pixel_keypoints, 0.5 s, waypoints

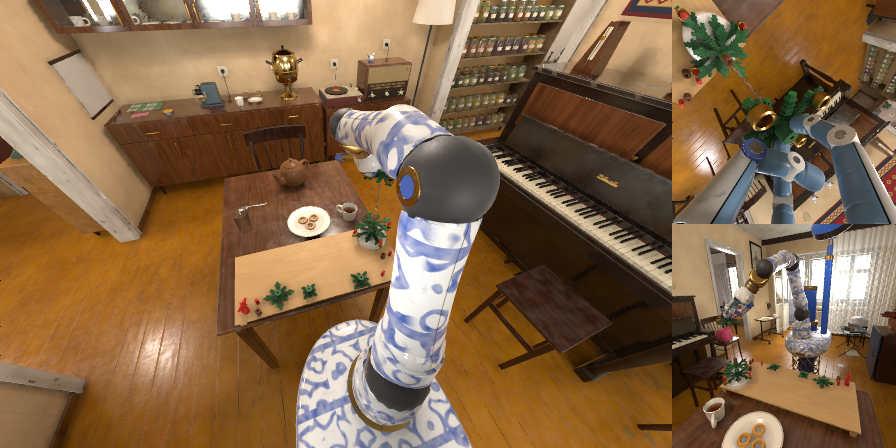R 143 -166 711, 49 20 85, 57 -81 -14, 26, tips 0 28 102, 16 7 147, -16 7 147. Base. Head -18 47. Camera 777, 0 -68 -73

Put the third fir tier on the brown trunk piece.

R526447635537469615541458618t500500499i490498496m510498496 B500500500
